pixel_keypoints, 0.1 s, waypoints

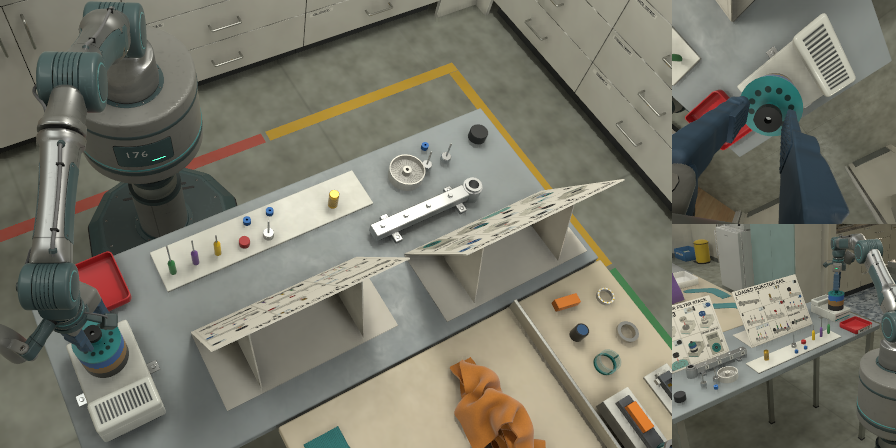R -469 221 1284, -9 50 86, -40 77 -49, 44. Base. Camera 1444, 9 -50 -86

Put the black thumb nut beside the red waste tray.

R234629504256662495243670513 B500500500
